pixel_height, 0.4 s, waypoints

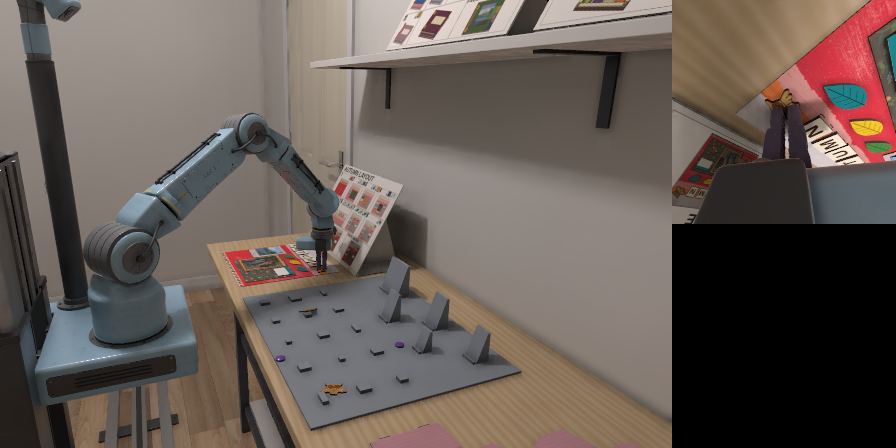R -39 523 1359, 0 100 0, -100 0 10, 4. Base. Camera 541, 0 28 96, 100 0 0

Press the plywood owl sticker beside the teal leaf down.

R322264018500499500499 B500501500
